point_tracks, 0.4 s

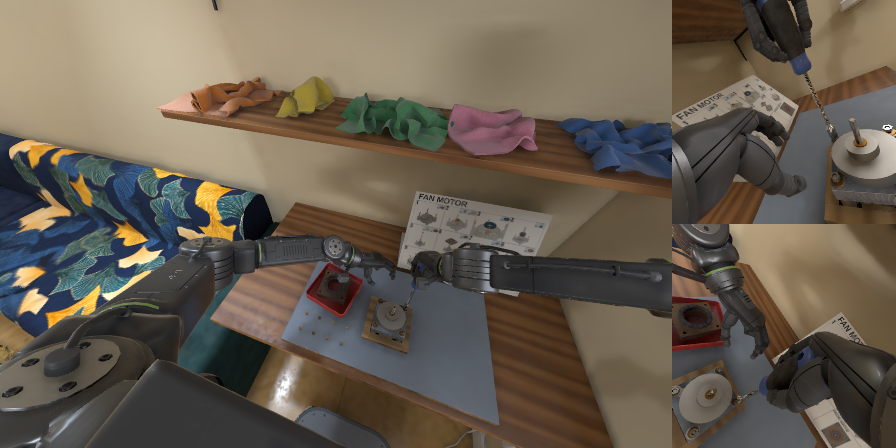R 212 139 568, -1 72 69, -8 -69 72, 22, tips 13 21 105, 20 55 106, 5 55 105, -9 36 47, -18 35 43. L 142 169 688, 39 76 52, -91 40 9, 49, tips 13 -8 104, 20 -70 106, 5 -70 105, -8 -34 55, -18 -33 50. Base. Camera 751, 0 -70 -71
0: (433.4, 246.9, 0.485)
1: (421.3, 285.0, 0.553)
2: (415.6, 270.7, 0.583)
3: (0.013, 0.021, 0.105)
4: (0.020, 0.055, 0.106)
5: (0.005, 0.055, 0.105)
6: (-0.009, 0.036, 0.047)
7: (-0.018, 0.035, 0.043)
10: (368.9, 250.8, 0.626)
11: (370.7, 282.3, 0.691)
12: (391.6, 273.8, 0.684)
13: (0.013, -0.008, 0.104)
14: (0.020, -0.070, 0.106)
15: (0.005, -0.070, 0.105)
16: (-0.008, -0.034, 0.055)
17: (-0.018, -0.033, 0.050)
base: (0.000, 0.000, 0.000)

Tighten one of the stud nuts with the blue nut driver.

0: (433.4, 245.0, 0.482)
1: (420.7, 280.8, 0.555)
2: (416.1, 271.5, 0.574)
3: (0.014, 0.031, 0.102)
4: (0.019, 0.047, 0.104)
5: (0.006, 0.052, 0.105)
6: (-0.008, 0.036, 0.047)
10: (368.6, 250.6, 0.626)
11: (370.4, 282.2, 0.692)
12: (391.4, 273.6, 0.685)
13: (0.013, -0.009, 0.105)
